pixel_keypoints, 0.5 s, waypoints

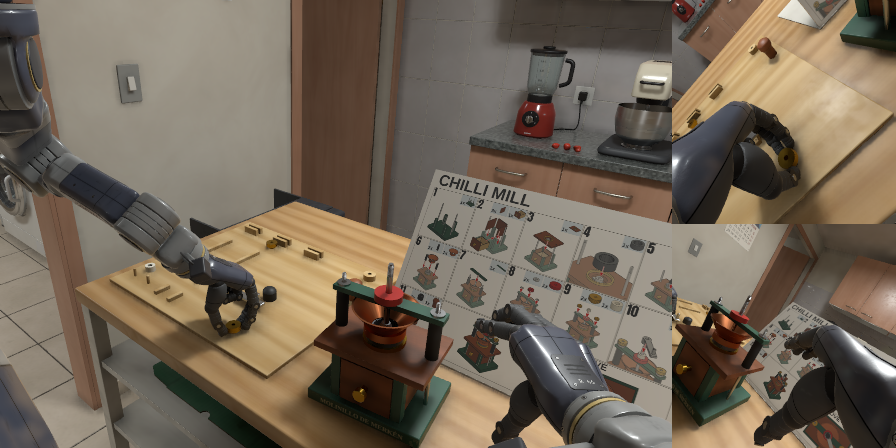R 171 166 527, -19 43 88, 3 -90 44, 96, tips 15 -12 123, 21 106 124, 4 106 125, -13 107 122, -28 104 102. L -172 168 820, -3 92 40, -77 23 -59, 22, tips 15 -27 124, 23 -65 125, 6 -64 125, -10 -40 66, -22 -39 60. Base. Camera 1392, 3 -92 -40

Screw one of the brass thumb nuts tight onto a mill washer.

R722696500663814500651648500 L394553499391651507404643494t500495499i500504500m500505500r500499499l500500500 B500500500
